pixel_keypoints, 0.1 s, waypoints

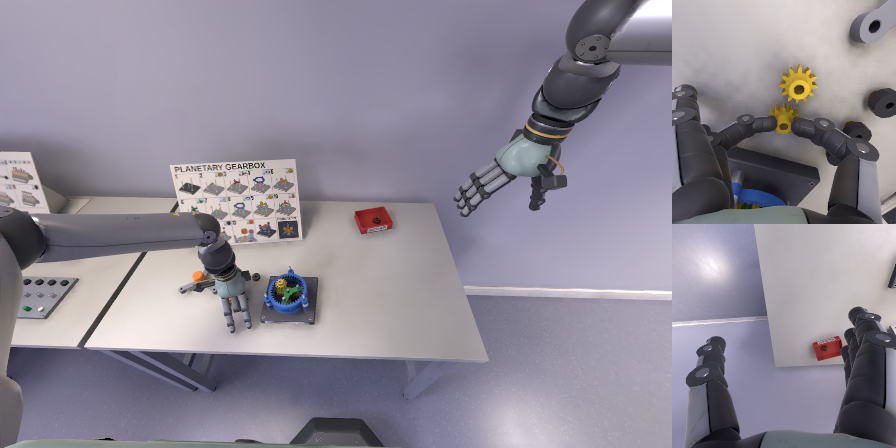R 337 -43 517, 0 69 73, -100 -2 2, 126, tips 0 -75 145, 23 74 147, 0 74 147, -23 74 147. L -295 235 781, 0 70 71, -24 -69 68, 12, tips 0 16 128, 23 -91 139, 0 -14 130, -23 -89 139. Base. Camera 745, 0 -68 -73

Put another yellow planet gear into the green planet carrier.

R694390501697468501626467501i500500500m500500500 L390559425402590429402599439t500497499i500505503m500505498r500501501 B500500501
